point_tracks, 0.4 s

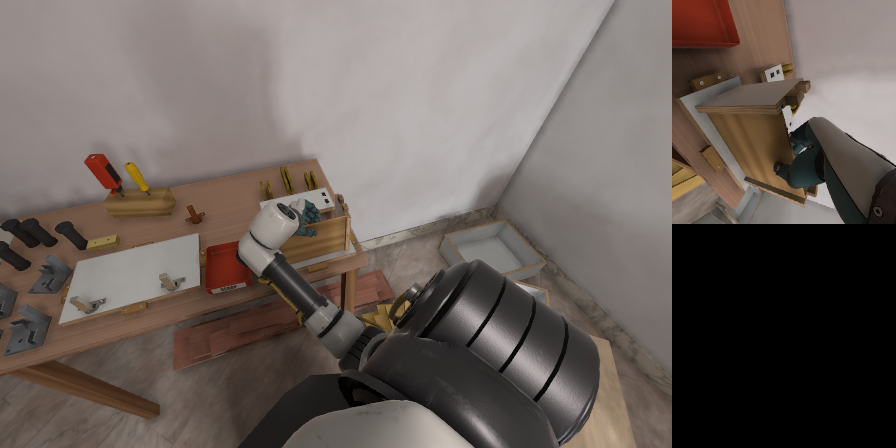R -65 17 763, 56 36 74, -46 -61 64, 1, tips 16 38 124, 21 56 125, 4 53 125, -12 51 122, -27 51 109. Base. Head -49 48. Camera 723, 0 -67 -75
0: (278.8, 211.9, 0.673)
1: (312.3, 231.7, 0.756)
2: (309.1, 226.8, 0.769)
3: (0.016, 0.038, 0.124)
4: (0.021, 0.056, 0.125)
5: (0.004, 0.053, 0.125)
6: (-0.012, 0.051, 0.122)
7: (-0.027, 0.051, 0.109)
base: (0.000, 0.000, 0.000)
head: (-0.855, 0.836)

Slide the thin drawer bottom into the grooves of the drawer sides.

0: (278.7, 212.2, 0.674)
1: (312.6, 232.6, 0.755)
2: (308.7, 226.5, 0.772)
3: (0.015, 0.035, 0.124)
4: (0.021, 0.059, 0.125)
5: (0.004, 0.057, 0.125)
6: (-0.012, 0.055, 0.122)
7: (-0.027, 0.055, 0.109)
